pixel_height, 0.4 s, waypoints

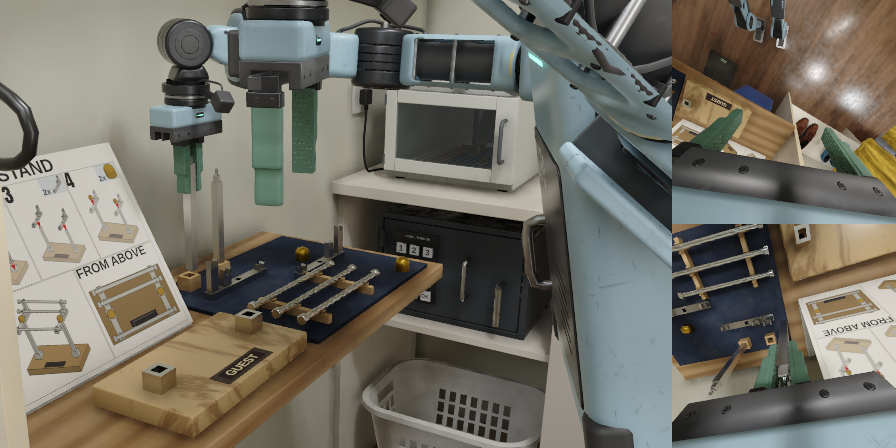R -219 257 1101, 0 100 0, -48 0 -88, 13. L -37 129 597, 0 100 0, -17 0 -98, 110. Base. Camera 462, 0 28 96, 100 -2 0

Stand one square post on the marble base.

R187191229499498499487 L287172334 B500500500
